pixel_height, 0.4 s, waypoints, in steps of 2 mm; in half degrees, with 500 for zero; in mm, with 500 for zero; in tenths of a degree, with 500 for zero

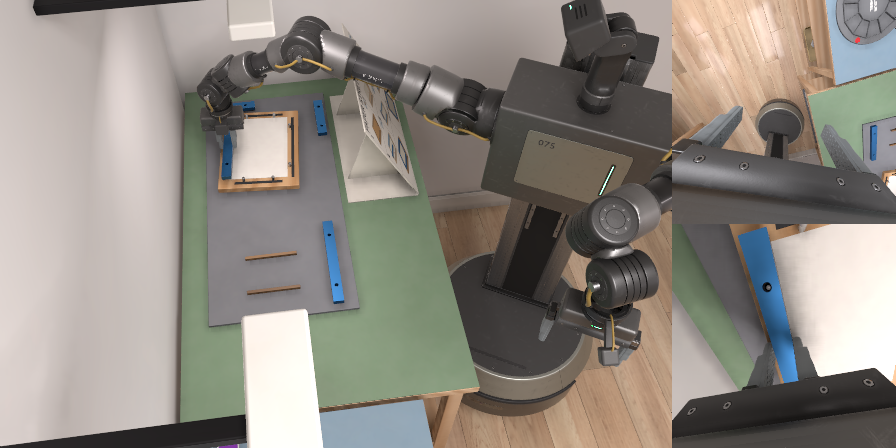R -330 1333 1279, 0 100 0, 100 0 5, 25. L 385 1005 491, 0 100 0, -92 0 39, 110. Base. Camera 2166, -2 80 60, 100 2 0

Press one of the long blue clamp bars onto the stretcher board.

R228145412500500500475 L580344580
